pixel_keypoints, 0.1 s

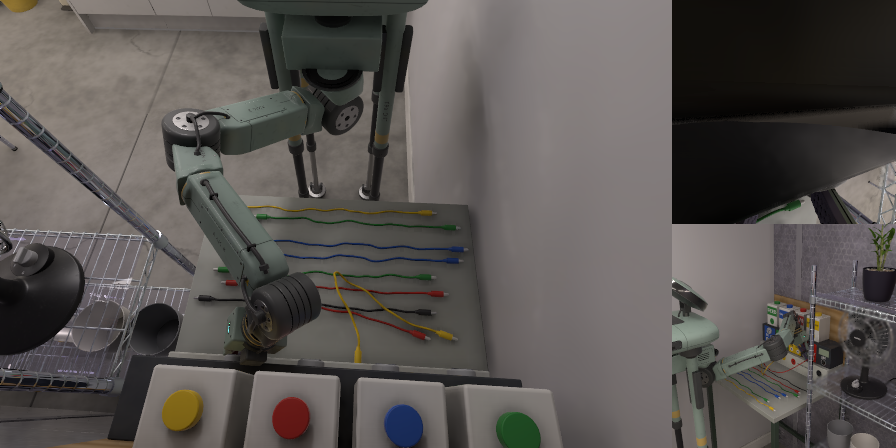R -179 225 635, -47 49 73, -88 -24 -40, 12. Base. Camera 802, -2 -45 -89

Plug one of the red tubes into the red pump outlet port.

R420658500413686505387683495
